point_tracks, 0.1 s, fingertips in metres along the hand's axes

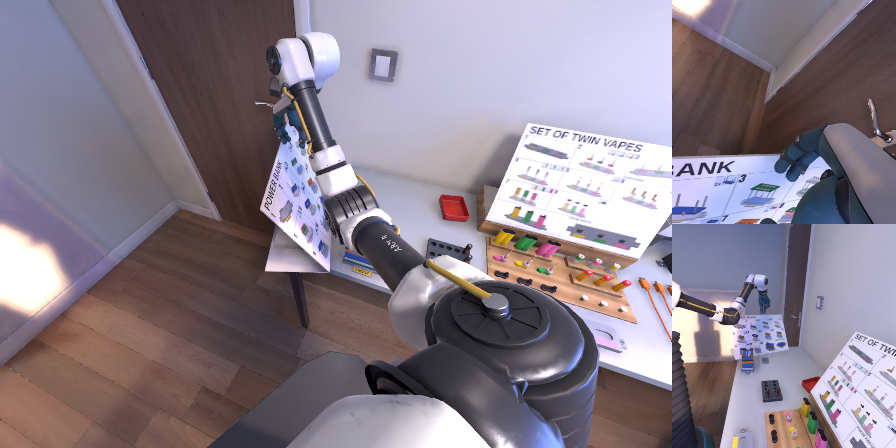R -114 -223 656, 8 68 73, -80 -40 46, 44, tips 15 18 124, 23 76 125, 6 77 125, -10 40 66, -21 39 60. Base. Head -39 47. Camera 646, 2 -66 -75
0: (282.1, 92.1, 0.569)
1: (301.4, 142.9, 0.641)
2: (284.4, 137.2, 0.671)
3 thumb: (0.015, 0.018, 0.124)
4 index: (0.023, 0.076, 0.125)
5 middle: (0.006, 0.077, 0.125)
6 ring: (-0.010, 0.040, 0.066)
7 little: (-0.021, 0.039, 0.060)
base: (0.000, 0.000, 0.000)
head: (-0.689, 0.820)

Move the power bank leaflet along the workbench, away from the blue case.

0: (275.8, 91.7, 0.570)
1: (297.9, 141.1, 0.645)
2: (278.8, 137.5, 0.670)
3 thumb: (0.015, 0.017, 0.124)
5 middle: (0.006, 0.076, 0.125)
base: (0.000, 0.000, 0.001)
